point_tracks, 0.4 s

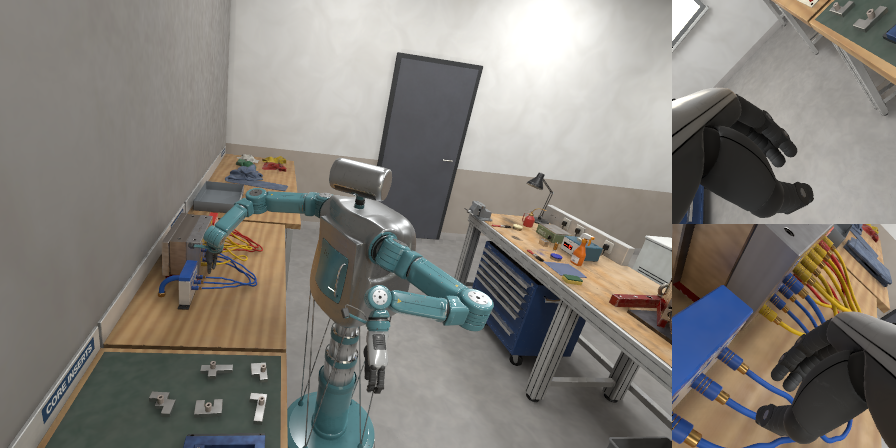R -536 189 1659, -21 92 32, -14 -35 92, 27, tips 15 26 124, 21 68 125, 4 68 125. L 90 422 1042, -14 92 37, -17 -39 91, 29, tips 15 -25 125, 21 -68 125, 4 -69 125. Base. Camera 989, 14 -92 -36
0: (212.3, 241.8, 1.620)
1: (208.4, 269.9, 1.637)
2: (210.2, 264.8, 1.681)
3: (0.015, 0.026, 0.124)
4: (0.021, 0.068, 0.125)
5: (0.004, 0.068, 0.125)
10: (376.5, 344.4, 0.998)
11: (366.5, 373.9, 1.064)
12: (371.0, 387.5, 1.020)
13: (0.015, -0.025, 0.125)
14: (0.021, -0.068, 0.125)
15: (0.004, -0.069, 0.125)
base: (0.000, 0.000, 0.000)

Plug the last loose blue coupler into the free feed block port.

0: (228.7, 223.0, 1.653)
1: (226.7, 250.9, 1.673)
2: (225.8, 245.9, 1.715)
3: (0.015, 0.025, 0.125)
5: (0.004, 0.069, 0.125)
10: (376.3, 344.5, 0.998)
11: (366.4, 373.9, 1.064)
12: (370.8, 387.6, 1.020)
13: (0.015, -0.024, 0.125)
